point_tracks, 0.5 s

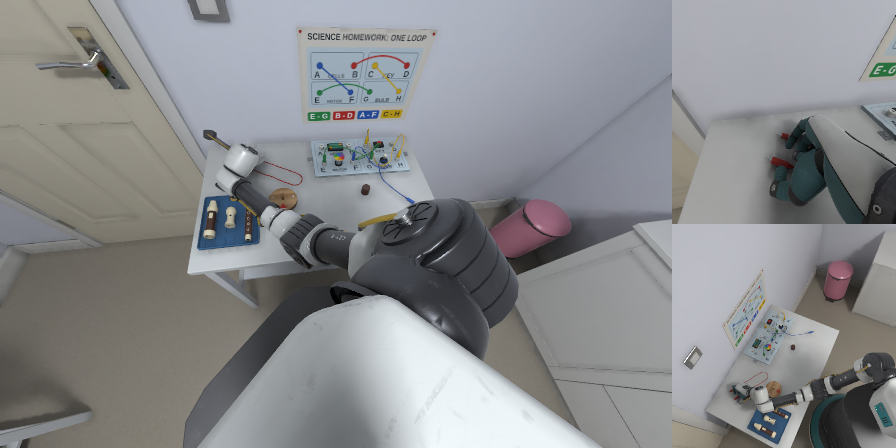R -338 -221 811, -55 24 80, 36 -80 49, 16, tips 17 25 106, 17 69 108, 6 43 74, -10 40 66, -22 39 60. Base. Head -52 57. Camera 639, 7 -50 -87
0: (249.7, 144.8, 0.715)
1: (238.7, 165.4, 0.802)
2: (244.3, 158.8, 0.820)
3: (0.017, 0.025, 0.106)
4: (0.017, 0.069, 0.108)
5: (0.006, 0.043, 0.074)
6: (-0.010, 0.040, 0.066)
7: (-0.022, 0.039, 0.060)
base: (0.000, 0.000, 0.000)
head: (-0.906, 0.991)

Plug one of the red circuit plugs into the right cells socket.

0: (250.9, 148.2, 0.727)
1: (240.5, 167.3, 0.816)
2: (245.0, 162.1, 0.830)
3: (0.017, 0.030, 0.106)
4: (0.017, 0.064, 0.108)
7: (-0.021, 0.040, 0.060)
head: (-0.903, 0.991)
